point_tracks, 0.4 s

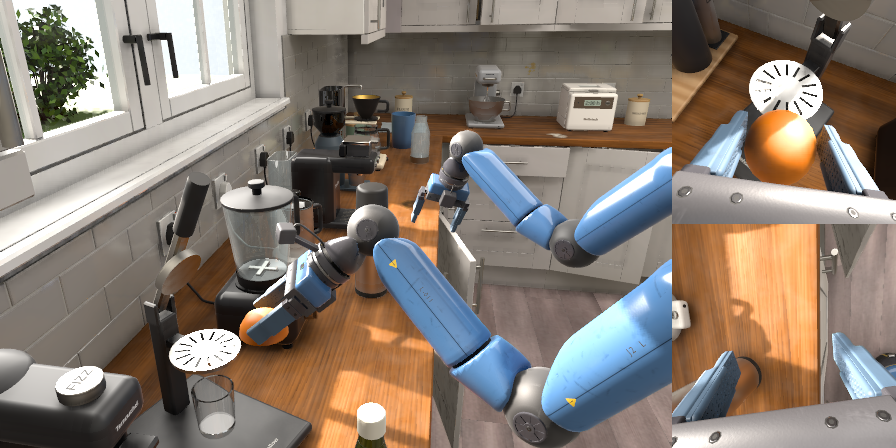R 251 -8 1332, -22 76 62, 97 24 4, 94. L -115 146 804, -76 61 23, -3 -37 93, 71. Camera 671, -2 -92 -38
0: (449.6, 182.2, 1.258)
1: (411.7, 214.5, 1.330)
2: (454.5, 225.3, 1.335)
10: (318.9, 271.5, 0.777)
11: (263.8, 302.3, 0.847)
12: (257.4, 334.4, 0.762)

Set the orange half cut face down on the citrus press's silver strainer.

10: (284.9, 278.6, 0.780)
11: (232.7, 308.8, 0.849)
12: (223.0, 341.1, 0.766)
